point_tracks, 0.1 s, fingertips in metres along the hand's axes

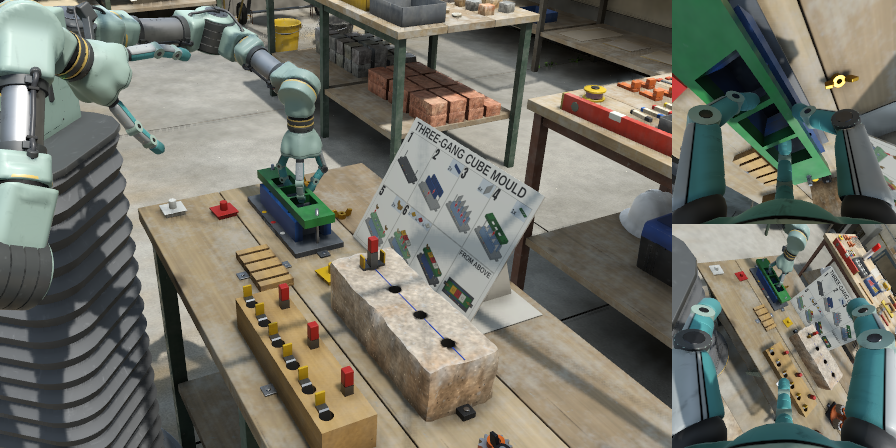R -281 -190 1087, 38 15 91, 89 21 -40, 142, tips 0 -82 147, 71 41 147, -71 41 147. L -76 -81 1679, 1 87 49, 90 -23 38, 50, tips 0 18 144, 35 -19 146, -35 -19 146. Base. Camera 831, 0 -87 -49
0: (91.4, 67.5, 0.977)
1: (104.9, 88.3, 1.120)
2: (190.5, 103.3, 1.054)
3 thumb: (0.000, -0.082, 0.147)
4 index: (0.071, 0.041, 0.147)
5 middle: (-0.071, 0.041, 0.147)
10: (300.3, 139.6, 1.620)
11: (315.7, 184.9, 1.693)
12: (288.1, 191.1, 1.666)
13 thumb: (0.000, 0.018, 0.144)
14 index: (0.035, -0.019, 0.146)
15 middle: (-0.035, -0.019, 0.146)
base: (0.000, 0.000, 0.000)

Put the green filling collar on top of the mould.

0: (91.5, 67.5, 0.978)
1: (105.0, 88.3, 1.120)
2: (190.6, 103.3, 1.054)
10: (300.3, 139.3, 1.621)
11: (315.8, 184.7, 1.693)
12: (287.6, 190.9, 1.666)
13 thumb: (0.000, 0.019, 0.144)
14 index: (0.037, -0.019, 0.146)
15 middle: (-0.037, -0.020, 0.146)
